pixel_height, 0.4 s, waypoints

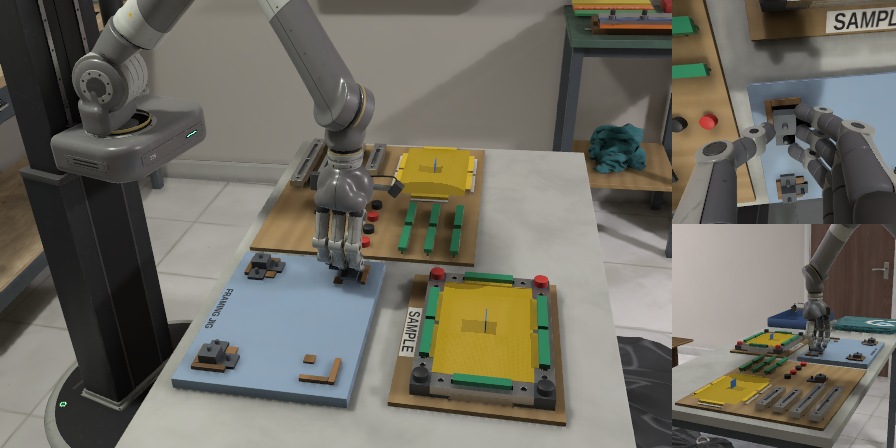R -15 714 1123, -2 100 -5, -33 -6 -94, 25, tips 0 -23 175, 30 22 178, 0 25 178, -30 18 176. Camera 782, -3 50 86, 100 5 0

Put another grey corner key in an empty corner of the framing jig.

R347252066500500500485t500509497i500495498m500490497r500500500
